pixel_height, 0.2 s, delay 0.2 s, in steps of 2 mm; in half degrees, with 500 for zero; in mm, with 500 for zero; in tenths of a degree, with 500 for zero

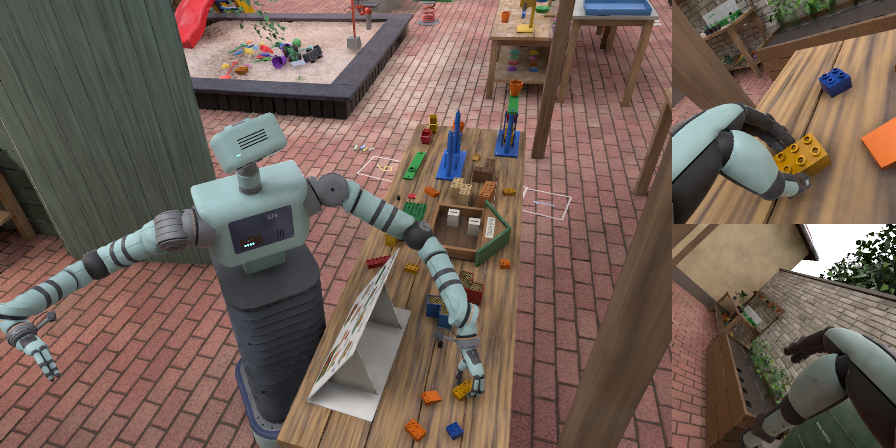R -758 943 737, 43 79 -44, 55 -61 -56, 81, tips 13 -10 103, 18 89 104, 3 90 105. L 269 1186 811, -27 95 -17, -52 0 86, 31, tips 13 -18 104, 20 -61 105, 5 -61 105. Base. Camera 1946, -4 59 80, 100 7 0

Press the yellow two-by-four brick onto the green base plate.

R053372502t500500500i500500500 L464387381500500500482t501487497i500506499m500507498 B500500500
